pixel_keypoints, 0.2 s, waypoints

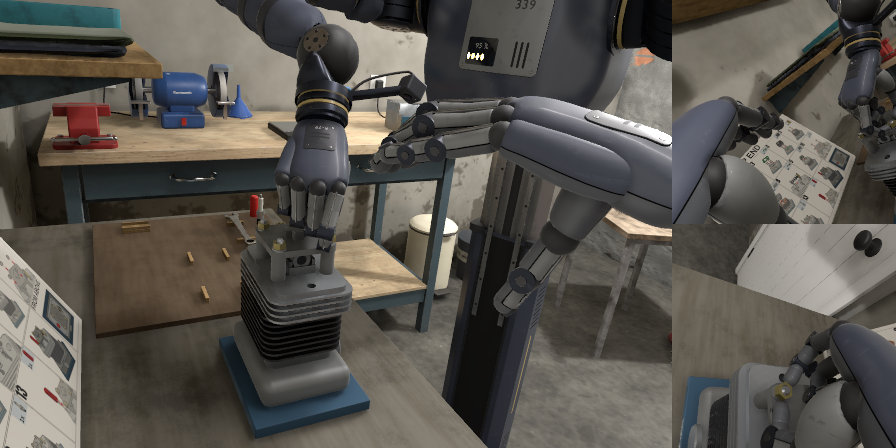R -13 24 576, -8 93 37, -4 37 -93, 7, tips 19 32 106, 18 64 108, 7 44 65, -9 41 57, -22 40 52. L 81 0 344, -57 53 63, 55 81 -18, 96, tips 15 12 123, 21 -106 124, 4 -107 125, -13 -107 121, -28 -103 103. Base. Camera 1286, 7 -93 -36

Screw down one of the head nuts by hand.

R496374495483526487494537501t500500500i500499500m499500502r500500502l501500502 L781321499t500499501i500500500m500501500l500499499 B500500500
